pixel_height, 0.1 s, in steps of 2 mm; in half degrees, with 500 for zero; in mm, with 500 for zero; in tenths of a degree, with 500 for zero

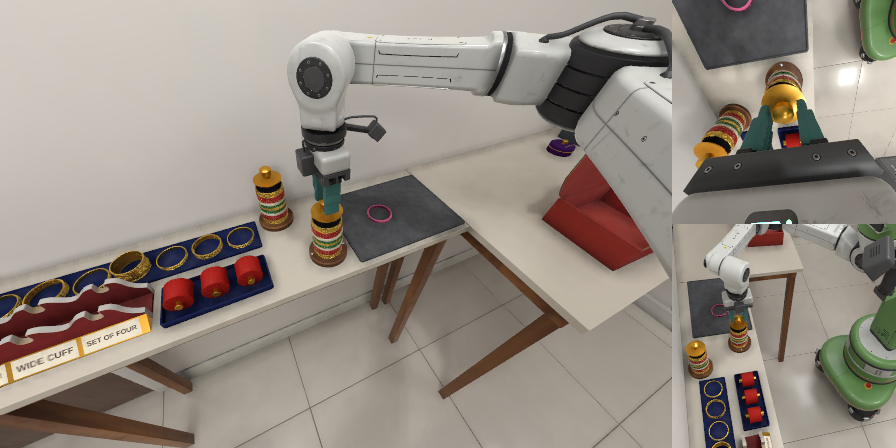R -18 317 372, 0 100 1, 43 1 -90, 36. Base. Camera 1380, 0 72 70, 100 0 0

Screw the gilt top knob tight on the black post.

R333188546500500500520 B500500500
